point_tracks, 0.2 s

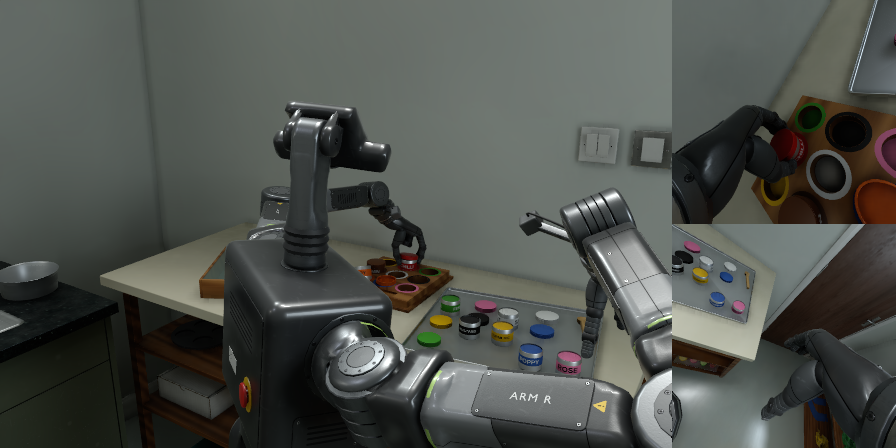R 389 160 871, 2 96 29, 75 -20 62, 96, tips 15 -12 123, 21 106 124, 4 106 125, -13 107 122, -28 104 102. L 200 99 1694, 1 96 29, -93 12 -36, 38, tips 14 -21 124, 24 -75 126, 6 -74 125, -10 -43 56, -22 -42 51. Base. Camera 646, -1 -96 -29
0: (617.0, 256.1, 0.835)
1: (586.6, 348.5, 0.835)
2: (625.3, 322.6, 0.907)
3: (0.015, -0.012, 0.123)
4: (0.021, 0.106, 0.124)
5: (0.004, 0.106, 0.125)
6: (-0.013, 0.107, 0.122)
7: (-0.028, 0.104, 0.102)
10: (407.9, 217.3, 1.659)
11: (397.6, 260.1, 1.684)
12: (416.1, 257.1, 1.704)
13: (0.014, -0.021, 0.124)
14: (0.024, -0.075, 0.126)
15: (0.006, -0.074, 0.125)
16: (-0.010, -0.043, 0.056)
17: (-0.022, -0.042, 0.051)
base: (0.000, 0.000, 0.000)

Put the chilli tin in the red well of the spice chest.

0: (617.2, 256.1, 0.835)
1: (586.7, 348.5, 0.834)
2: (625.4, 322.5, 0.906)
10: (407.8, 217.2, 1.658)
11: (400.0, 259.7, 1.685)
12: (413.6, 257.5, 1.701)
13: (0.017, -0.044, 0.118)
14: (0.022, -0.062, 0.122)
15: (0.006, -0.062, 0.121)
17: (-0.021, -0.041, 0.052)
